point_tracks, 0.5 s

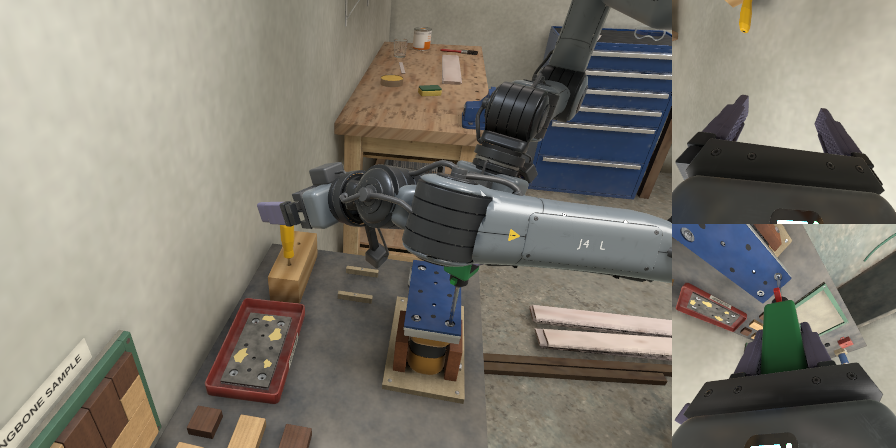R 190 37 703, -28 93 25, 72 38 -58, 46. L -60 -36 699, -61 -3 79, -75 36 -56, 94. Base. Camera 1564, 0 -84 -55
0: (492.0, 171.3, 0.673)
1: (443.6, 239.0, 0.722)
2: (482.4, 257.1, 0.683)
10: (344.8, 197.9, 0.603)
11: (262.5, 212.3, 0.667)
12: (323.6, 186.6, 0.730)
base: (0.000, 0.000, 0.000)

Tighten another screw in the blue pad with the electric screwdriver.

0: (491.8, 176.3, 0.678)
1: (447.3, 244.2, 0.727)
2: (479.9, 259.8, 0.695)
10: (345.3, 198.1, 0.604)
11: (263.0, 212.5, 0.667)
12: (324.0, 186.7, 0.731)
